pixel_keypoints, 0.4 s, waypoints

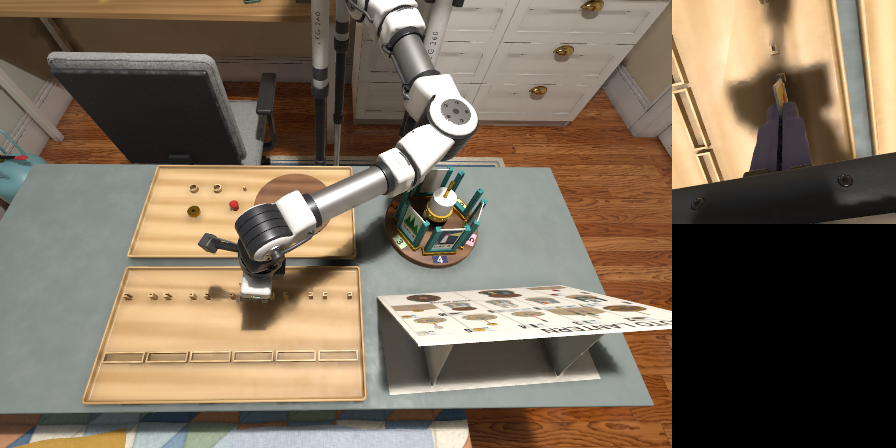R -159 121 655, -26 49 83, -1 -86 50, 1. Base. Camera 1509, 2 -51 -86

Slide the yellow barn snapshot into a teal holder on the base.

R420527404415576422416565418 B500500500
